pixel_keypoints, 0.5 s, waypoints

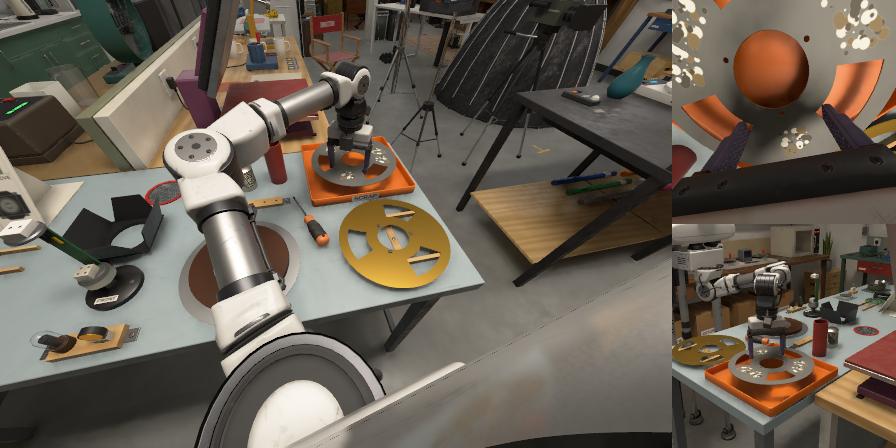R 38 -173 668, 1 65 76, 95 23 -21, 92. Base. Camera 454, 0 -65 -76

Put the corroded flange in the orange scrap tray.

R512372550495421541527429545 B500501500
